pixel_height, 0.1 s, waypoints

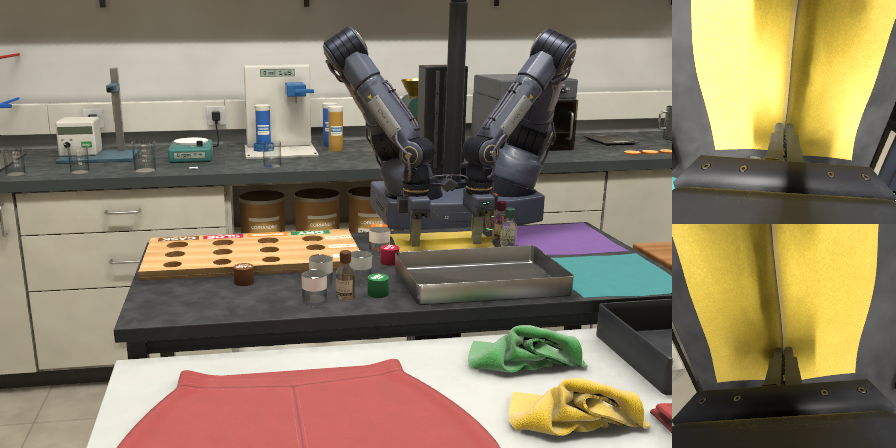R 194 536 1694, 0 100 0, 12 0 -99, 2. L 351 536 1712, 0 100 0, -12 0 99, 2. Base. Camera 550, 0 28 96, 100 1 0

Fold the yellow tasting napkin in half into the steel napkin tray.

R414235028500500500499 L476232028500499501499 B500500500
